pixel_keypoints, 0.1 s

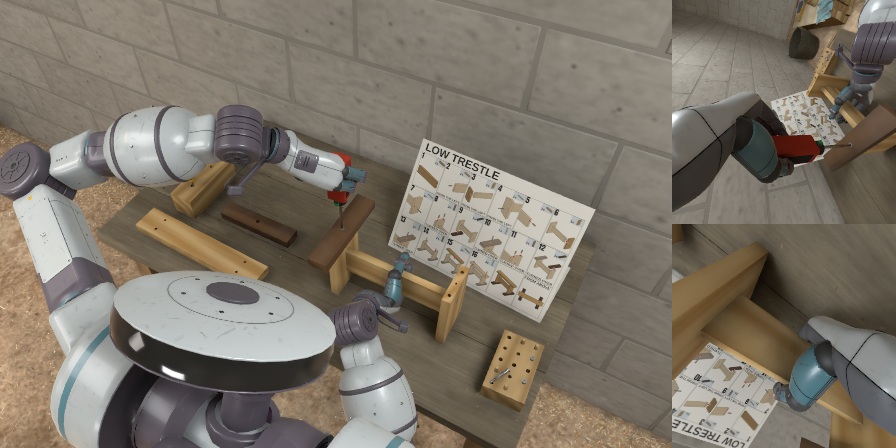R 162 95 1375, 44 -79 42, 11 51 85, 25, tips 21 29 149, 29 81 151, 6 67 151. L 5 -98 1179, 34 -1 94, -89 -32 32, 35, tips 17 -28 153, 29 -84 154, 7 -84 153. Base. Camera 1222, -4 -64 -77

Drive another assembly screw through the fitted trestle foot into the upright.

R547623499567554504567563495t503543486i500485496m500490496 L479418496492420494509429499t504450480i500532487m500518493
